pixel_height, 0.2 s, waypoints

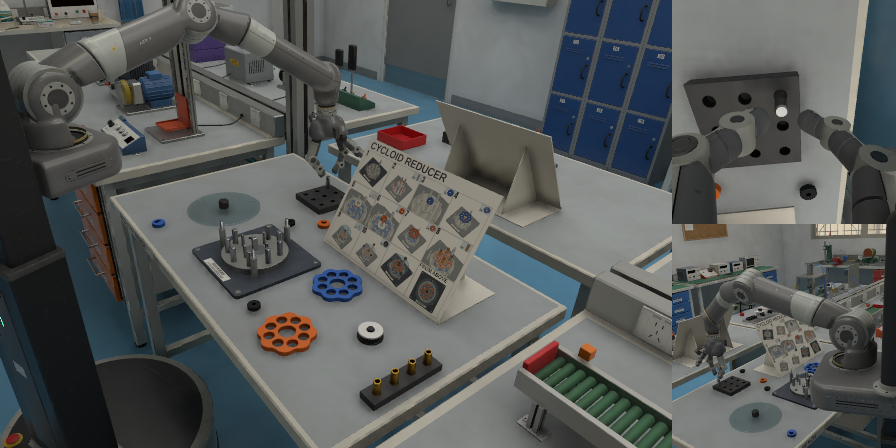R -11 635 1503, 4 100 3, 87 -5 48, 24, tips 0 -25 176, 30 125 157, 0 23 178, -30 125 157. Base. Camera 722, 1 48 87, 100 -2 0

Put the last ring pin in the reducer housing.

R328172072500500500499t500500500i500500500m500500500r500500500 B500500500
